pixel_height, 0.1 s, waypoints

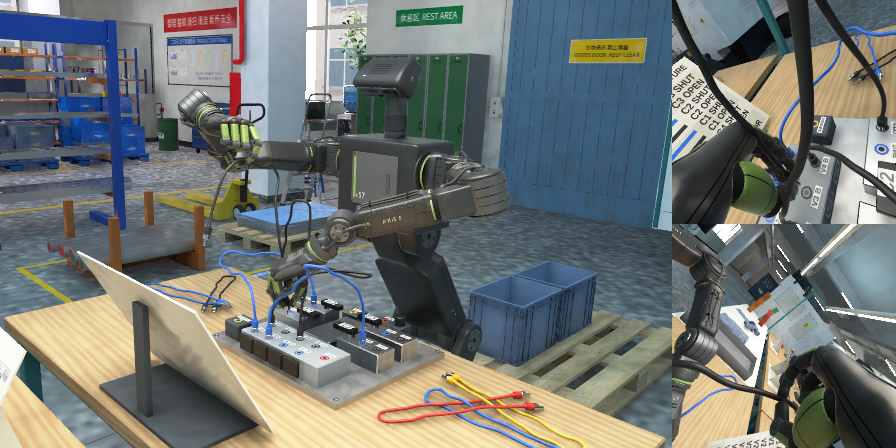R -182 172 1253, 25 82 -52, 66 -54 -53, 0, tips 18 35 107, 22 52 109, 6 45 63, -10 43 56, -22 42 51. L -95 475 1284, -6 98 17, 100 7 -5, 6, tips 15 -35 124, 24 -58 125, 6 -54 125, -10 -43 56, -22 -42 51. Base. Camera 612, 1 23 97, 100 -3 0

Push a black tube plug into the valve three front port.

R244167435500499501501t500508496i499493496m500500500r500500500l501499500 L287305124499498501494t501489497i498507498m500505498r500501501l501501501 B500501500
